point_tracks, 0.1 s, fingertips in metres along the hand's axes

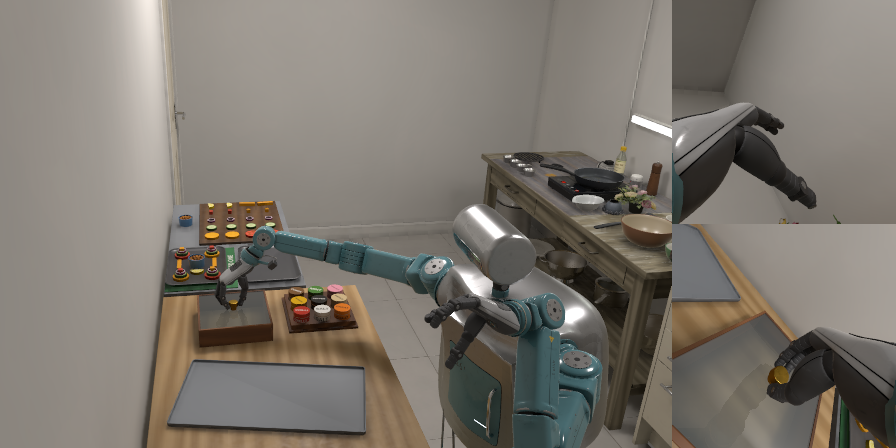R -311 239 1969, -3 92 38, -93 11 -34, 24, tips 15 27 125, 24 66 126, 6 66 125. L 178 196 1087, -77 58 -26, 35 73 59, 96, tips 15 12 123, 21 -106 124, 4 -106 125. Base. Camera 1059, 3 -92 -38
0: (231.0, 266.3, 1.923)
1: (239.6, 300.7, 1.976)
2: (225.2, 303.0, 1.961)
3 thumb: (0.015, 0.027, 0.125)
4 index: (0.024, 0.066, 0.126)
5 middle: (0.006, 0.066, 0.125)
10: (492.1, 296.1, 1.119)
11: (450.2, 361.0, 1.122)
12: (432.5, 317.8, 1.053)
13 thumb: (0.015, 0.012, 0.123)
14 index: (0.021, -0.106, 0.124)
15 middle: (0.004, -0.106, 0.125)
base: (0.000, 0.000, 0.000)

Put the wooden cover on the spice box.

0: (231.0, 266.3, 1.923)
1: (236.9, 301.2, 1.974)
2: (227.9, 302.6, 1.964)
3 thumb: (0.016, 0.036, 0.122)
4 index: (0.023, 0.061, 0.124)
5 middle: (0.006, 0.062, 0.124)
